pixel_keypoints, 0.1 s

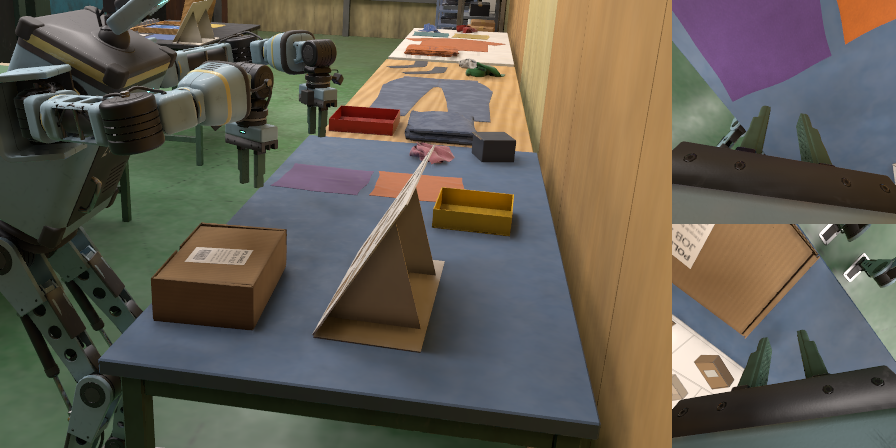R -178 -93 1649, -3 94 34, -75 -24 61, 33. L -52 -251 2116, -3 94 34, 62 29 -73, 34. Base. Camera 662, 3 -94 -34

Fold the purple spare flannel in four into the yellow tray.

R415349500 L481294500 B508536499
